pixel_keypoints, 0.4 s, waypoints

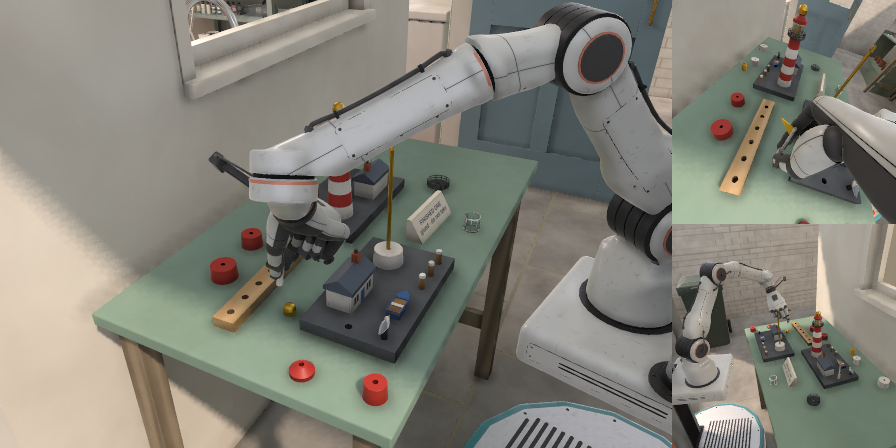R -92 71 970, -31 75 58, 53 -37 76, 0, tips 22 52 176, 23 80 178, 9 64 89, -14 61 80, -31 60 72. Base. Camera 666, -2 -86 -51

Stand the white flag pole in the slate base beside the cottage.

R484522416464602436475598431t501510497i501491497m500500500r500500500l501500500 B500500500
